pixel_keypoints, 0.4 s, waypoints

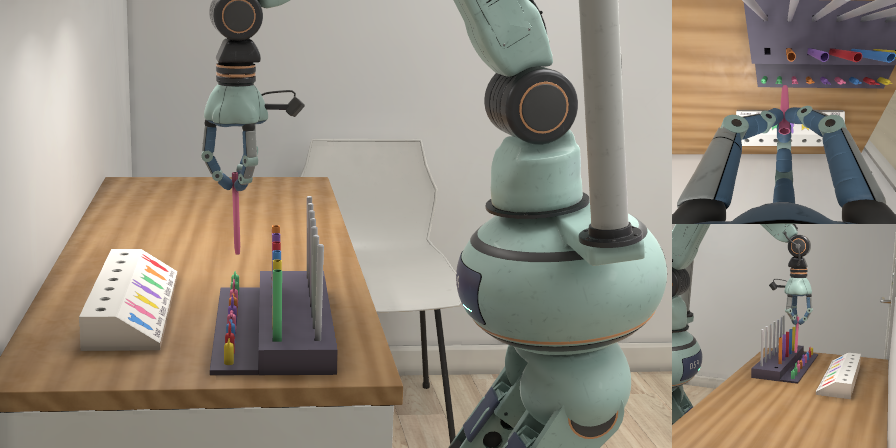R -153 -67 1622, -2 97 26, -44 23 -87, 5, tips 0 -10 146, 9 5 146, -10 6 146. Base. Camera 558, 2 -97 -26

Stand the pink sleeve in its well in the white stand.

R310315445316436445308439447t500509495i488495494m514493492
